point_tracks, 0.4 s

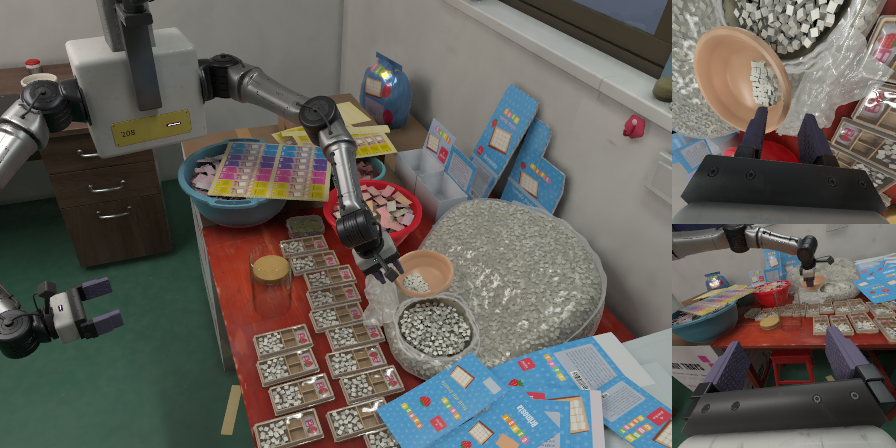R -464 160 1081, 86 -29 42, 51 55 -67, 94. L 130 114 1283, 48 60 64, -85 49 18, 40. Base. Camera 998, 4 -79 -62
0: (45.1, 322.9, 1.030)
1: (103.0, 283.9, 1.119)
2: (115.3, 319.8, 1.043)
10: (366.5, 241.5, 1.206)
11: (377.8, 275.7, 1.288)
12: (399.1, 264.0, 1.277)
base: (0.000, 0.000, 0.000)

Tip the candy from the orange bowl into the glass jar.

0: (45.0, 323.0, 1.030)
1: (102.8, 284.0, 1.119)
2: (115.3, 319.8, 1.043)
10: (374.2, 252.5, 1.232)
11: (385.0, 285.2, 1.314)
12: (405.9, 273.7, 1.303)
